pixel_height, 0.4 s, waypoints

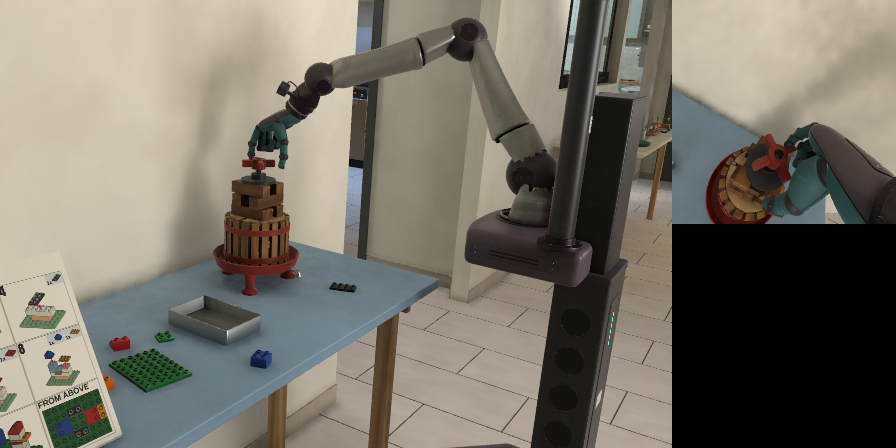R -151 313 1654, -9 98 -15, -84 1 55, 51, tips 15 2 124, 16 92 125, 6 43 74, -10 41 66, -22 39 59. Base. Camera 620, 1 27 96, 100 -5 0

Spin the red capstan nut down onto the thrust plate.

R285162307500500500501t500500500i499501500m500500500r500500500l500500499 B500500500
